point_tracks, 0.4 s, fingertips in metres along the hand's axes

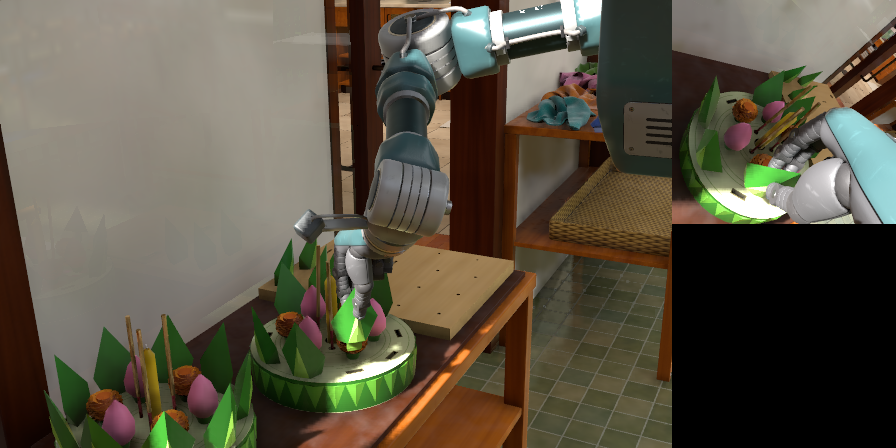R 25 99 1029, 0 88 48, -32 -45 83, 6, tips 15 36 125, 24 58 125, 7 57 125, -10 41 61, -22 40 55. Base. Camera 601, -4 -94 -34
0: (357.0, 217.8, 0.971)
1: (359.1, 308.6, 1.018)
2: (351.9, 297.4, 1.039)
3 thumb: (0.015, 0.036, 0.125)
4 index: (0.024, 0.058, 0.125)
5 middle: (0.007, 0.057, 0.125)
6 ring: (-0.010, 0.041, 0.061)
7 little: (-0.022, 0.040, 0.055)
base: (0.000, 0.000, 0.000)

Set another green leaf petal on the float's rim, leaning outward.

0: (356.6, 222.6, 0.972)
1: (358.0, 311.4, 1.022)
2: (352.5, 302.7, 1.039)
3 thumb: (0.015, 0.041, 0.123)
4 index: (0.023, 0.056, 0.124)
5 middle: (0.007, 0.054, 0.124)
7 little: (-0.021, 0.040, 0.055)
